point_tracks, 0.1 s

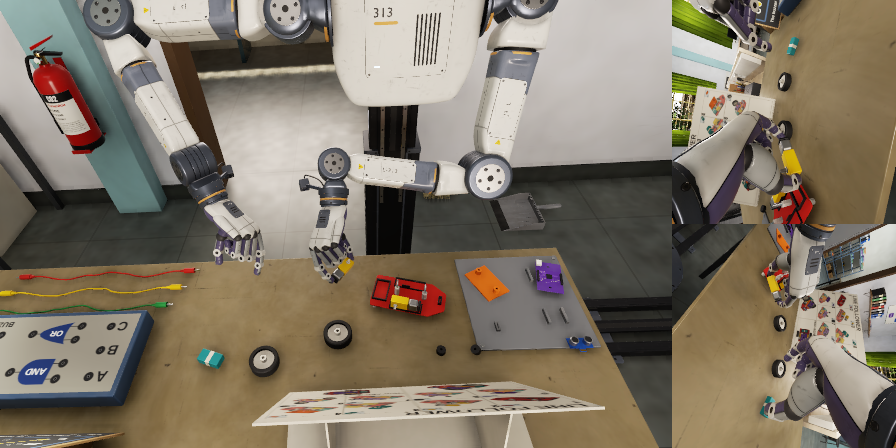R -204 84 858, -14 94 30, 95 21 -22, 49, tips 15 3 124, 15 90 126, 6 44 74, -10 40 66, -21 39 60. L 8 95 906, 43 81 40, 58 -59 56, 39, tips 15 -10 124, 15 -83 125, 6 -45 63, -10 -43 56, -22 -41 51. Base. Camera 771, -7 -71 -70
0: (241.6, 208.4, 0.822)
1: (222.8, 259.1, 0.866)
2: (252.4, 266.9, 0.851)
3: (0.015, 0.003, 0.124)
4: (0.015, 0.090, 0.126)
5: (0.006, 0.044, 0.074)
6: (-0.010, 0.040, 0.066)
7: (-0.021, 0.039, 0.060)
10: (314.2, 221.8, 0.859)
11: (346.2, 257.4, 0.923)
12: (330.9, 274.6, 0.890)
13: (0.015, -0.010, 0.124)
14: (0.015, -0.083, 0.125)
15: (0.006, -0.045, 0.063)
16: (-0.010, -0.043, 0.056)
17: (-0.022, -0.041, 0.051)
base: (0.000, 0.000, 0.000)

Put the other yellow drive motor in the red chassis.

0: (241.9, 208.0, 0.822)
1: (223.0, 258.7, 0.866)
2: (252.6, 266.5, 0.851)
4: (0.015, 0.091, 0.126)
6: (-0.010, 0.040, 0.065)
7: (-0.021, 0.039, 0.059)
10: (327.9, 219.4, 0.827)
11: (351.3, 253.9, 0.908)
12: (344.3, 268.4, 0.879)
13: (0.015, -0.019, 0.124)
14: (0.015, -0.075, 0.125)
15: (0.006, -0.044, 0.063)
17: (-0.021, -0.041, 0.051)
